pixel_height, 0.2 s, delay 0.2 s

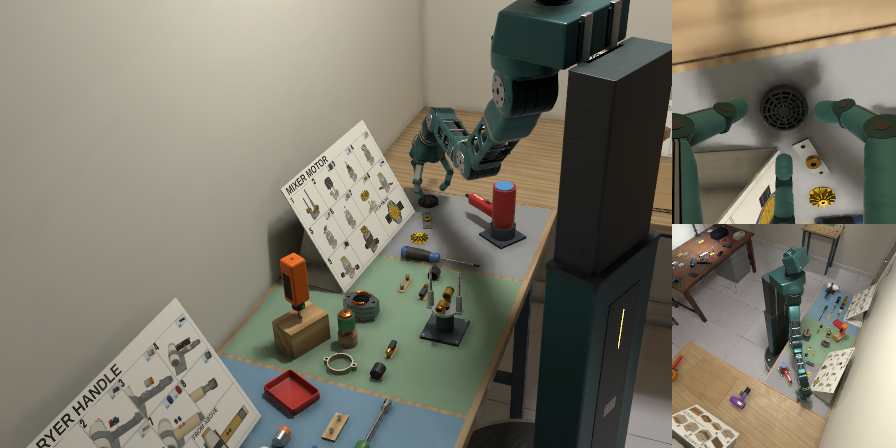R 180 1078 1954, 0 100 0, 44 0 -90, 68, tips 0 -46 152, 35 20 152, -35 20 152. Base. Camera 1134, -4 52 85, 100 8 0

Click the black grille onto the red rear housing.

R426188048500500500506t500501500i504502500m496502500 B500500500
